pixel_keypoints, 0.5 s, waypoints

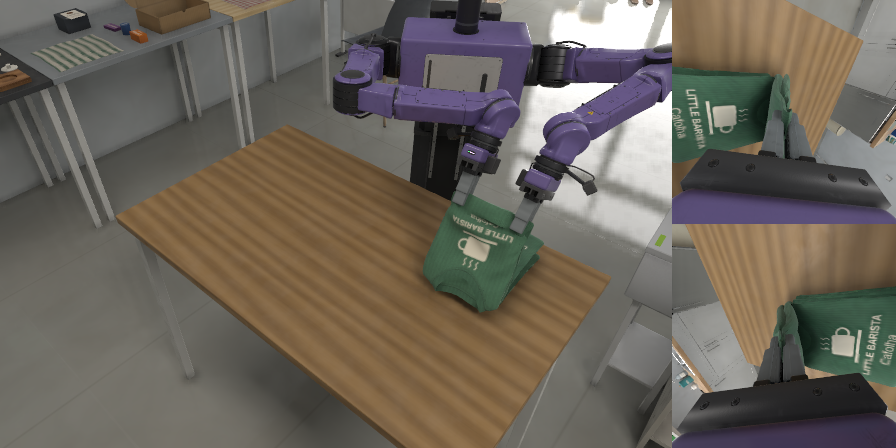R 287 -57 1205, -33 91 25, 59 -1 81, 7. L 394 5 1130, -37 89 27, -58 1 -82, 10. Base. Camera 941, -2 -76 -65

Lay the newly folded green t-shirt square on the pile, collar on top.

R660400580639467580642468575 L719435585693505585696505579 B500500500
